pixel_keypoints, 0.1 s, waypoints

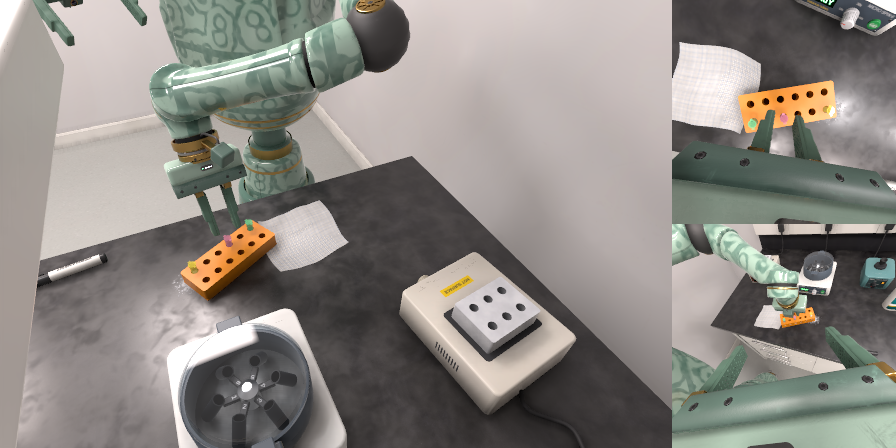R -361 -311 633, 62 78 5, -63 53 -57, 110. L -186 -1 677, 18 87 46, -87 36 -34, 26. Camera 540, -2 -72 -69

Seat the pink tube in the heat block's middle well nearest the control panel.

R220124500 L367414525376519522403506521
